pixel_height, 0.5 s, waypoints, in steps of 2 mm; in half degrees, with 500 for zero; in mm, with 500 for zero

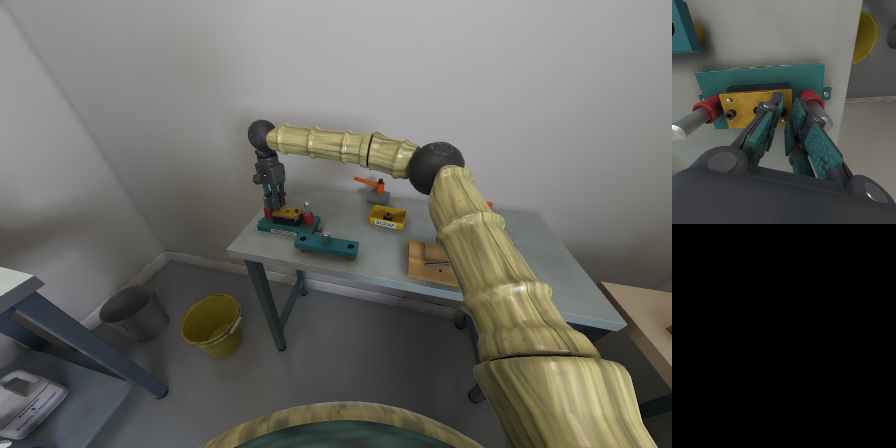R -212 434 676, 0 100 0, -83 0 56, 14. Camera 1384, 0 62 79, 100 0 0

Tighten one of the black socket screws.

R276202473500389500500
